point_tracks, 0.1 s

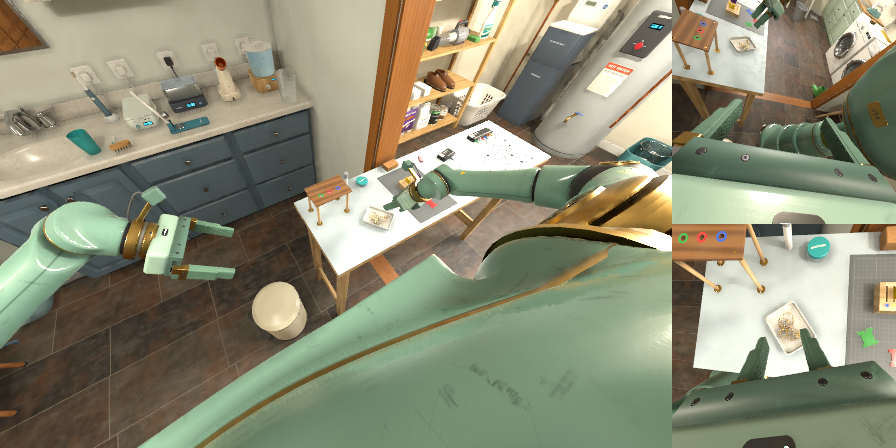R 194 -73 776, -39 17 91, 70 -59 41, 45. L -223 55 458, 80 21 56, 34 61 -71, 110. Camera 739, 0 -57 -82
0: (415.6, 191.4, 0.667)
1: (385.3, 207.1, 0.763)
2: (396.4, 196.8, 0.789)
10: (152.2, 240.1, 0.391)
11: (226.0, 274.3, 0.412)
12: (226.2, 229.6, 0.504)

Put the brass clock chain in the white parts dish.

done
